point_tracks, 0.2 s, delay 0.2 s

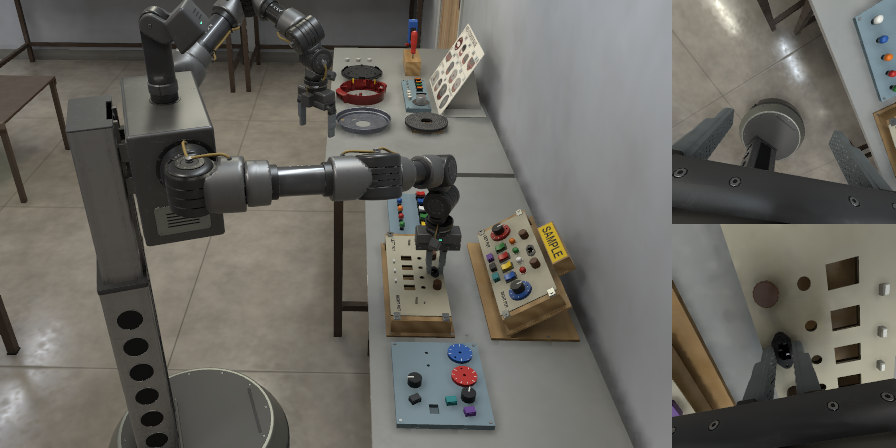R 257 116 1677, 1 84 55, -100 -1 3, 20. L -57 -288 1915, 0 84 55, 71 38 -59, 110. Camera 1069, 0 -84 -54
0: (437.5, 229.0, 1.612)
1: (441.4, 267.6, 1.677)
2: (426.1, 267.4, 1.678)
10: (315.2, 87.3, 1.850)
11: (331.4, 132.5, 1.877)
12: (300.9, 119.6, 1.953)

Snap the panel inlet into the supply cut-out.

0: (437.2, 233.6, 1.619)
1: (437.1, 271.8, 1.684)
2: (429.5, 271.7, 1.684)
10: (315.9, 87.6, 1.850)
11: (332.0, 132.8, 1.877)
12: (301.5, 119.8, 1.954)
